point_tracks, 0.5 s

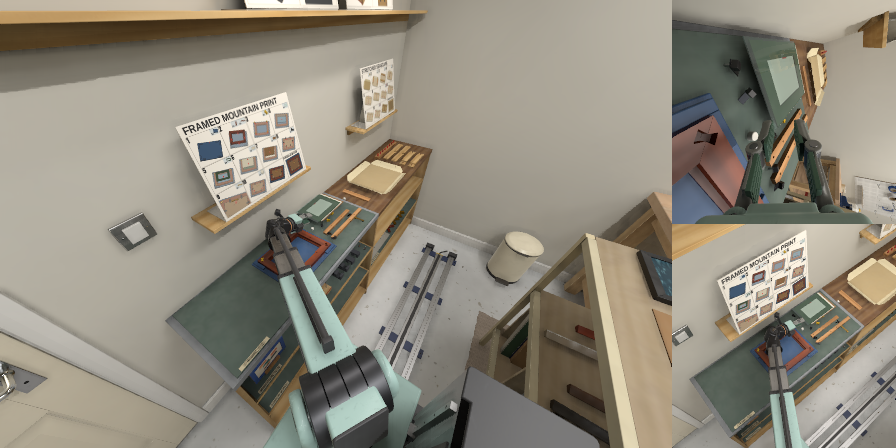R -140 -26 1155, 49 -22 85, 40 -80 -44, 26. Base. Head -56 42. Camera 841, 0 -74 -67
0: (290.5, 223.1, 1.053)
1: (304.8, 221.5, 1.165)
2: (308.1, 213.8, 1.145)
base: (0.000, 0.000, 0.000)
head: (-0.985, 0.734)

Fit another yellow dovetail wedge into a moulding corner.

0: (291.6, 222.3, 1.083)
1: (307.2, 219.3, 1.189)
2: (308.4, 211.0, 1.168)
